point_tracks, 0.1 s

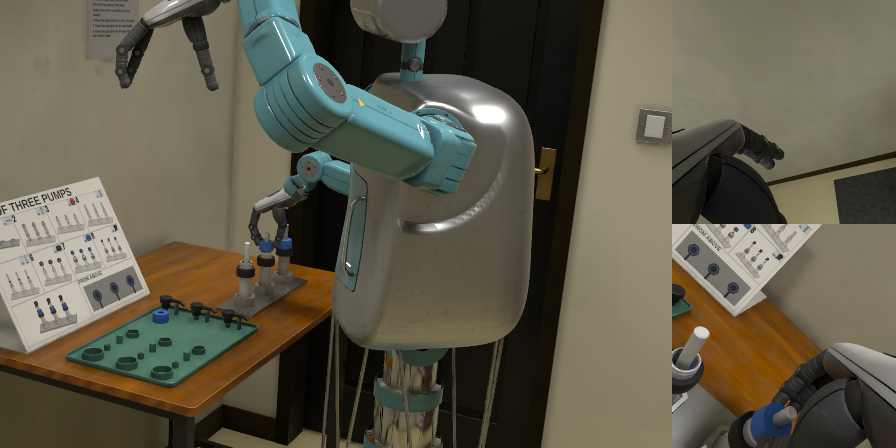R -163 41 2205, -7 96 26, -92 -17 36, 28, tips 15 26 124, 21 69 125, 3 67 125. L -232 -200 1286, -7 96 26, 99 4 12, 96, tips 15 12 123, 21 -106 124, 4 -106 125. Base. Camera 761, 7 -96 -26
0: (269.1, 191.5, 2.173)
1: (275.4, 242.1, 2.196)
2: (257.6, 238.6, 2.213)
3: (0.015, 0.026, 0.124)
4: (0.021, 0.069, 0.125)
5: (0.003, 0.067, 0.125)
10: (170.3, -9.7, 1.255)
11: (210.5, 81.3, 1.293)
12: (126.0, 76.7, 1.279)
13: (0.015, 0.012, 0.123)
14: (0.021, -0.106, 0.124)
15: (0.004, -0.106, 0.125)
base: (0.000, 0.000, 0.000)

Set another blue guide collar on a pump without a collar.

0: (268.8, 196.4, 2.176)
1: (272.3, 246.4, 2.202)
2: (260.1, 244.0, 2.214)
3: (0.016, 0.038, 0.121)
4: (0.020, 0.060, 0.123)
5: (0.004, 0.064, 0.123)
10: (170.2, -9.8, 1.255)
11: (210.4, 81.3, 1.293)
12: (125.9, 76.6, 1.279)
